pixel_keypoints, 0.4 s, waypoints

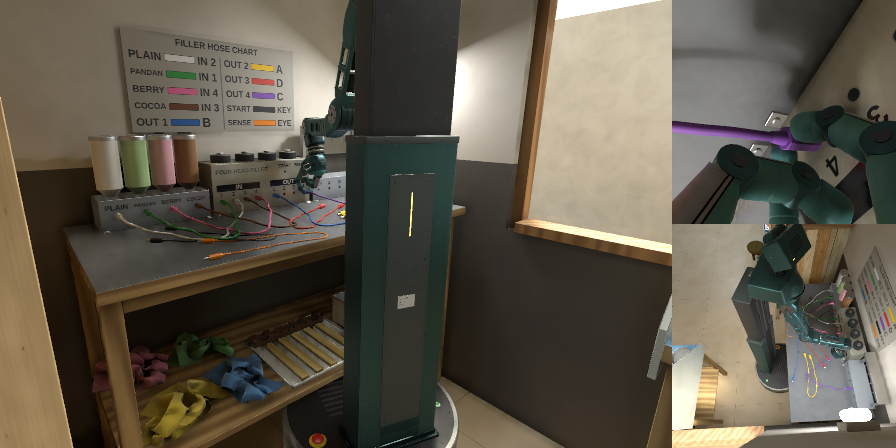R -107 -123 1452, -27 79 55, -56 -59 58, 22, tips 0 29 106, 12 7 149, -13 7 149. Base. Camera 298, 1 -97 -25

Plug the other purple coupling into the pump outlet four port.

R477408510470452513466446507t500500500i479488485m522487485 B500500500
